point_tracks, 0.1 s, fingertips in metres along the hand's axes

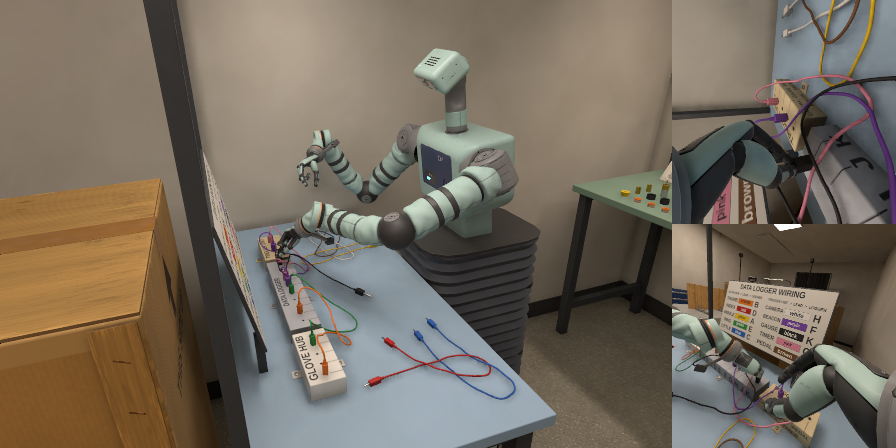R -86 -138 1519, 22 94 -26, -84 5 -54, 14, tips 13 21 105, 13 58 105, 6 36 63. L -174 94 1391, -55 83 7, 44 36 -82, 0, tips 11 -35 103, 13 -47 105, 6 -38 53. Base. Camera 1535, -5 -91 -40
0: (302.6, 150.9, 1.550)
1: (314.0, 182.5, 1.528)
2: (305.3, 182.5, 1.510)
3 thumb: (0.013, 0.021, 0.105)
4 index: (0.013, 0.058, 0.105)
5 middle: (0.006, 0.036, 0.063)
10: (300.2, 221.1, 1.382)
11: (280.5, 254.5, 1.382)
12: (278.3, 251.8, 1.399)
13 thumb: (0.011, -0.035, 0.103)
14 index: (0.013, -0.047, 0.105)
15 middle: (0.006, -0.038, 0.053)
base: (0.000, 0.000, 0.000)

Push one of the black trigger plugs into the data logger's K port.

0: (302.0, 151.1, 1.550)
1: (313.4, 182.7, 1.528)
2: (304.7, 182.7, 1.509)
10: (301.7, 223.4, 1.387)
11: (282.6, 257.0, 1.386)
12: (280.4, 254.5, 1.403)
13 thumb: (0.014, -0.045, 0.099)
14 index: (0.016, -0.035, 0.100)
15 middle: (0.006, -0.036, 0.058)
